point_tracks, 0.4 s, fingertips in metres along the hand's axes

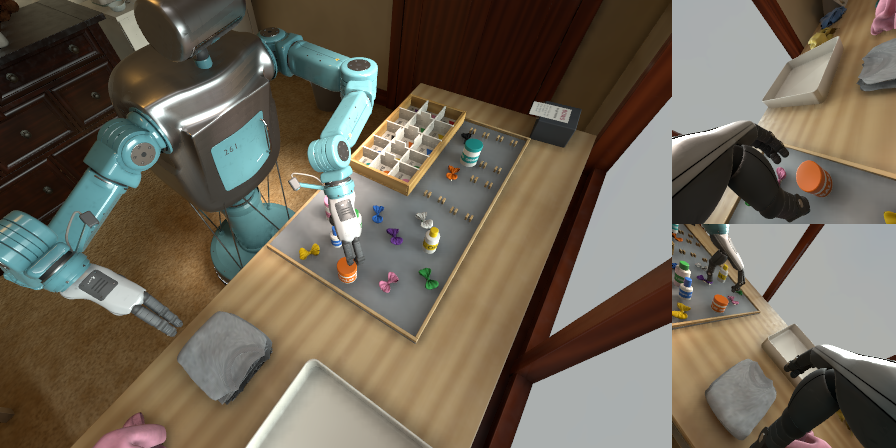R -339 161 593, 7 59 81, 90 32 -31, 96, tips 15 -12 123, 21 106 124, 4 106 125. L 23 55 753, 7 58 81, -36 -74 56, 59, tips 15 -10 125, 21 -83 126, 4 -84 125. Base. Camera 763, -7 -59 -81
0: (108.1, 282.3, 0.496)
1: (127.3, 298.9, 0.611)
2: (173.2, 324.3, 0.575)
3 thumb: (0.015, -0.012, 0.123)
4 index: (0.021, 0.106, 0.124)
5 middle: (0.004, 0.106, 0.125)
10: (342.6, 215.3, 0.656)
11: (338.8, 233.6, 0.775)
12: (351.7, 260.2, 0.731)
13 thumb: (0.015, -0.010, 0.125)
14 index: (0.021, -0.083, 0.126)
15 middle: (0.004, -0.084, 0.125)
base: (0.000, 0.000, 0.000)

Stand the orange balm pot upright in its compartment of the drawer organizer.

0: (108.0, 282.2, 0.496)
1: (127.3, 298.8, 0.611)
2: (173.2, 324.1, 0.575)
10: (342.3, 224.5, 0.655)
11: (337.7, 241.7, 0.774)
12: (352.2, 268.1, 0.731)
14 index: (0.021, -0.084, 0.126)
